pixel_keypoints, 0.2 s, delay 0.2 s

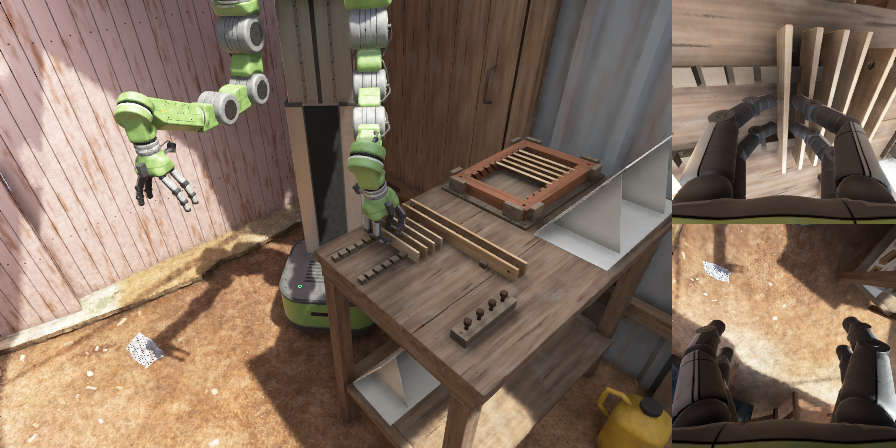R -459 -63 1129, 7 80 59, 95 12 -28, 126, tips 18 -74 147, 18 74 147, -18 74 147, -18 -74 147. L 139 23 1107, 28 67 69, 75 -60 28, 16, tips 19 16 146, 18 -16 147, -18 -16 147, -18 16 146. Base. Camera 722, -7 -80 -59

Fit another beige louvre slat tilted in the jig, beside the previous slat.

R318406500 L541465501554507500548517502t500496500i500505500m500505500r500496500 B500500500
